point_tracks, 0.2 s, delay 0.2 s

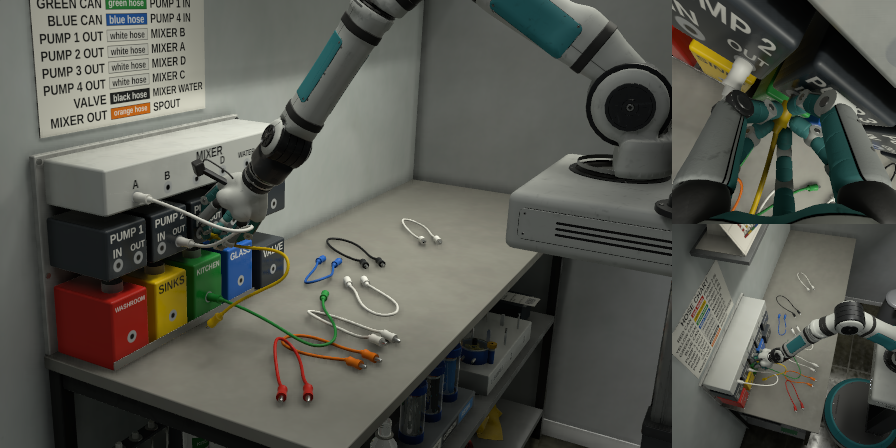R -228 18 1463, -58 61 54, 68 -1 73, 16, tips 0 -15 144, 18 -6 145, 8 11 144, -11 15 145, -18 -6 146. Base. Camera 641, 3 -96 -29
0: (246.0, 191.8, 1.398)
1: (205.2, 232.8, 1.450)
2: (220.6, 232.5, 1.477)
3: (0.000, -0.015, 0.144)
4: (0.018, -0.006, 0.145)
5: (0.008, 0.011, 0.144)
6: (-0.011, 0.015, 0.145)
7: (-0.018, -0.006, 0.146)
base: (0.000, 0.000, 0.000)

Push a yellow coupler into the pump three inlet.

0: (251.8, 198.8, 1.397)
1: (205.0, 230.3, 1.451)
2: (218.9, 230.8, 1.476)
4: (0.014, -0.004, 0.143)
6: (-0.009, 0.013, 0.144)
7: (-0.014, -0.004, 0.144)
